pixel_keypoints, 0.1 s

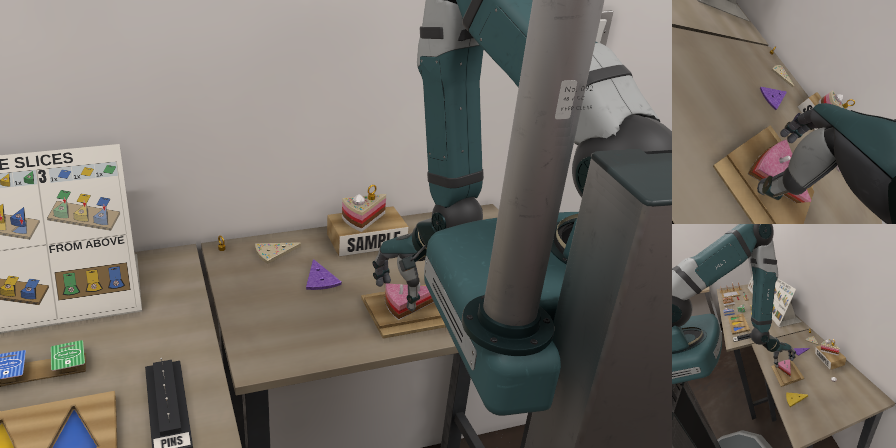R 107 119 1233, -2 86 52, -53 -45 72, 70, tips 15 4 124, 21 89 125, 4 90 126. Base. Camera 785, 2 -86 -51

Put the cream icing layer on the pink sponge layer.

R563503494575610494543569497t500500500i500501500m500500500 B500500500
